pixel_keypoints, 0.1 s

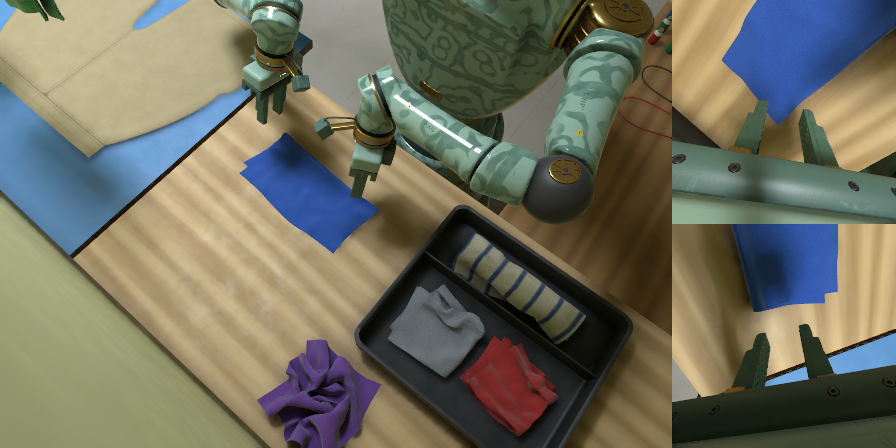R -130 -220 1026, -16 58 80, -63 56 -53, 33. L 42 -76 973, -14 58 80, 17 -78 60, 35. Base. Camera 933, 1 -41 -91

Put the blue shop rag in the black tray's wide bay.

R426255492435320495416340496 L525370495515419498514453501
